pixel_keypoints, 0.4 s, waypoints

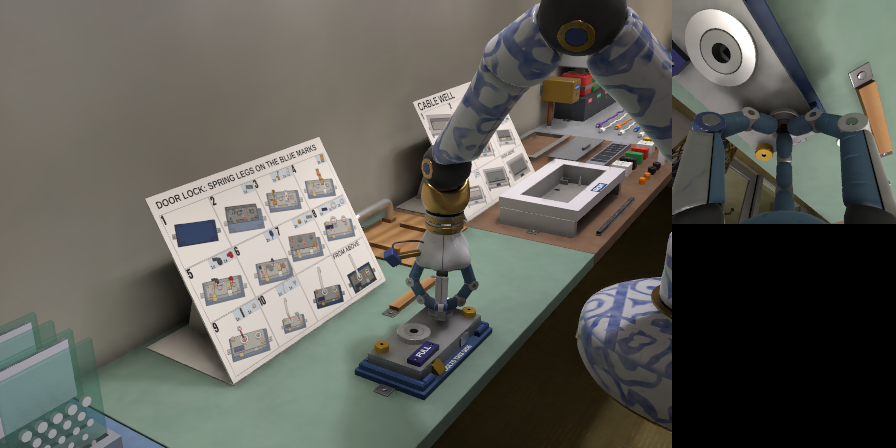R 171 145 1187, 2 93 36, 15 -36 92, 12, tips 0 -17 129, 11 7 129, -11 7 129. Base. Camera 1426, -2 -93 -36

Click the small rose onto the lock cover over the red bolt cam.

R606515495603627488603606503t500494504i509505503m490505503 B500500500
